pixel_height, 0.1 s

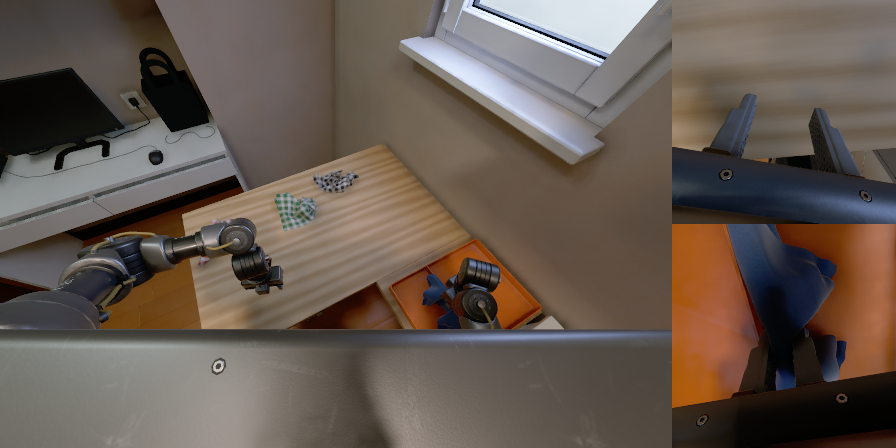R 374 747 166, 9 99 -11, -89 3 -46, 15. L -216 742 215, 0 100 0, 99 0 13, 50. Base. Head 0 58. Camera 824, 0 85 53, 100 0 0

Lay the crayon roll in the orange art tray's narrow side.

R449302069500500500495 L270286082 B500500500
